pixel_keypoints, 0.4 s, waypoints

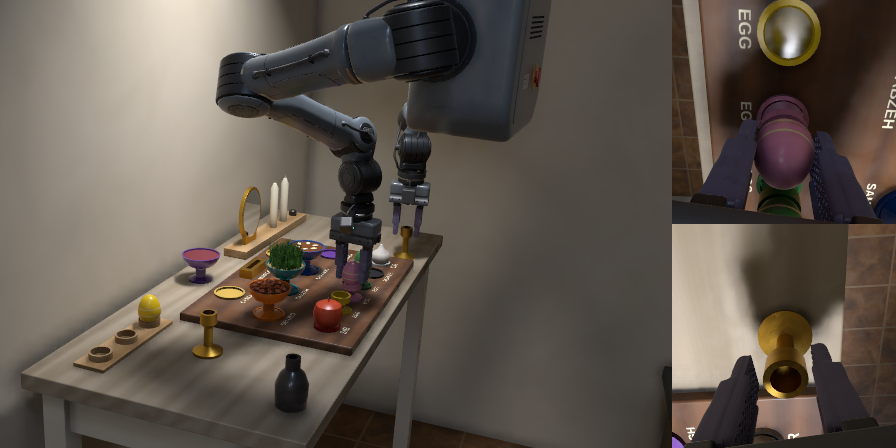R 175 15 1892, -7 95 30, 98 12 -16, 42. L 34 103 1571, -7 95 29, -90 -19 40, 41. Base. Camera 634, 7 -95 -30

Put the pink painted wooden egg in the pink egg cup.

R573438500559505499579509500 L519490500498567502531578498 B500500500
